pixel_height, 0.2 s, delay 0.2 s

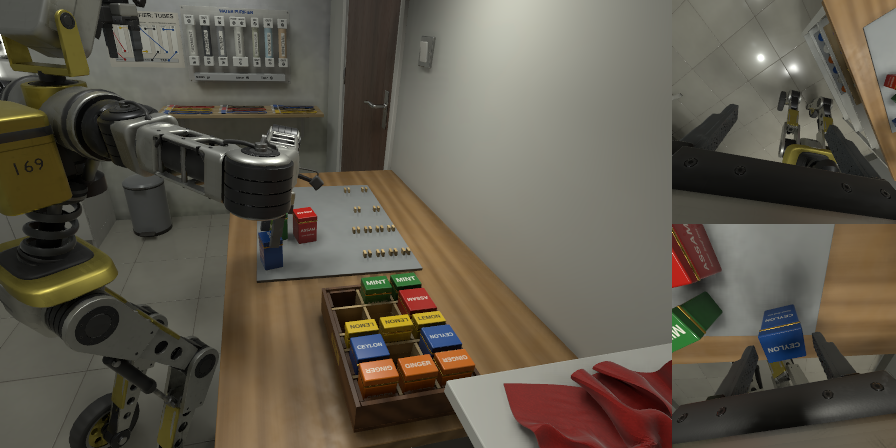R -131 418 729, -16 98 -8, 41 0 -91, 69. L -569 96 1117, 0 100 0, 84 0 -55, 110. Base. Camera 507, 2 47 88, 100 -4 0

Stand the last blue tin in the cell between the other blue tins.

R269233087500501500456 L125054411 B500500500
